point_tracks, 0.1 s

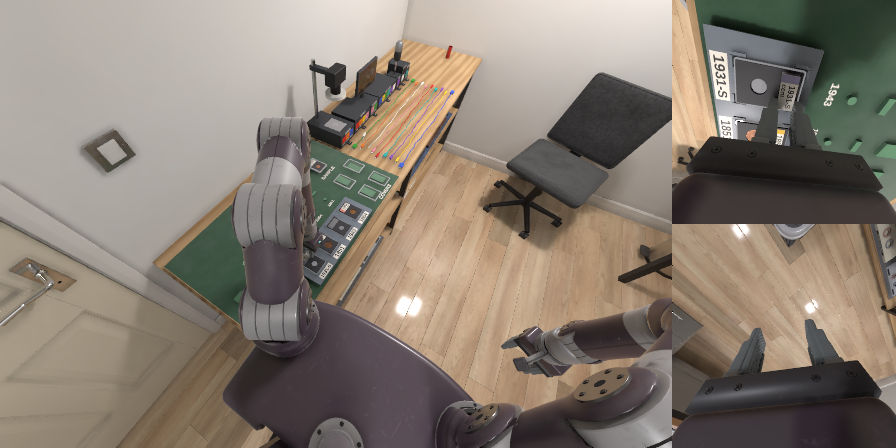R 484 352 694, 0 55 83, -52 -71 47, 57. L -93 95 910, 0 55 83, -85 -44 29, 21. Base. Head 31 56. Camera 1653, 0 -56 -83
0: (547.6, 348.5, 0.594)
1: (529.6, 369.5, 0.675)
2: (505.1, 341.9, 0.712)
10: (305.1, 232.3, 0.810)
11: (303.7, 247.6, 0.916)
12: (313.2, 253.0, 0.904)
base: (0.000, 0.000, 0.000)
head: (0.550, 0.979)

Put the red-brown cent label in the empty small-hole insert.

0: (547.6, 348.6, 0.594)
1: (529.7, 369.6, 0.675)
2: (505.1, 342.0, 0.712)
10: (304.8, 232.8, 0.811)
11: (303.7, 248.1, 0.917)
12: (312.8, 253.4, 0.906)
